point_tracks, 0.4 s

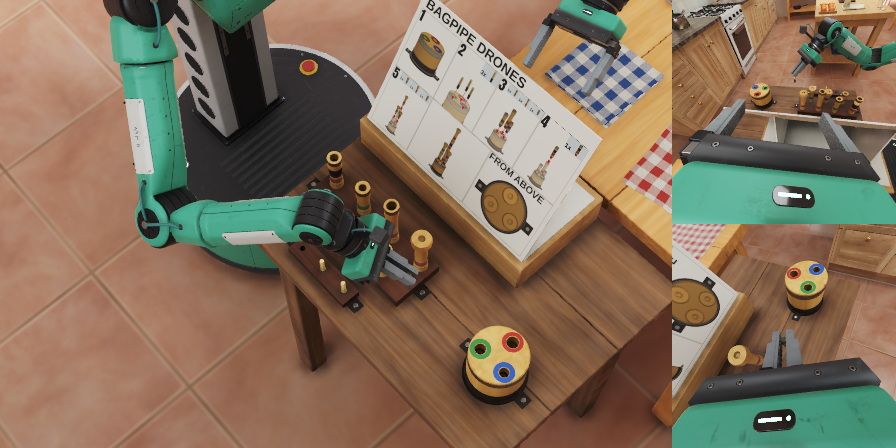R 125 88 1927, 74 47 48, -29 87 -41, 7. L 370 -250 1861, -51 86 7, -70 -46 55, 110. Camera 1952, -5 -44 -89
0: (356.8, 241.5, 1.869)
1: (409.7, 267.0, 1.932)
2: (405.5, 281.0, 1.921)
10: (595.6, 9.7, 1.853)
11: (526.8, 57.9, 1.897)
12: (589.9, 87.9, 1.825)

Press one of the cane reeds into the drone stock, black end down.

0: (408.6, 265.6, 1.839)
1: (460.3, 292.9, 1.900)
2: (457.3, 303.5, 1.892)
10: (595.7, 9.7, 1.853)
11: (526.8, 57.9, 1.897)
12: (590.0, 87.9, 1.825)
